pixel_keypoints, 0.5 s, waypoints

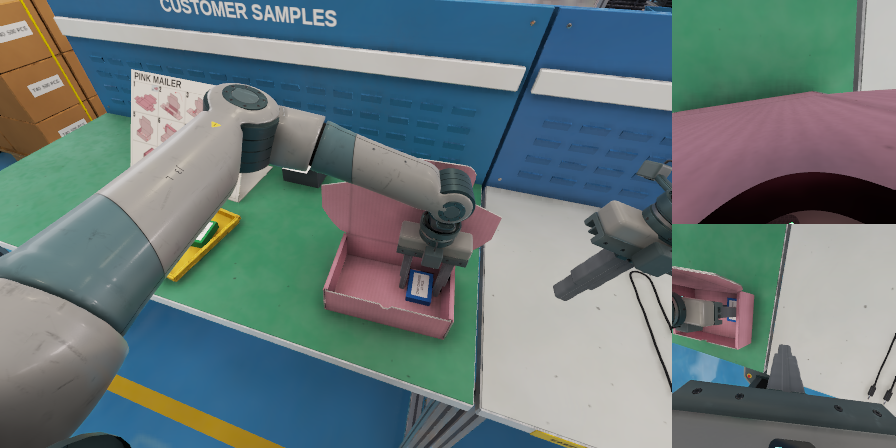R 378 110 525, -24 63 74, 93 38 -2, 0. L 184 136 701, 0 70 71, 96 20 -20, 62. Base. Head 14 45. Camera 612, 0 -70 -71

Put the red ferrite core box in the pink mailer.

R793536500 L600491398607562410566547413 B500500500
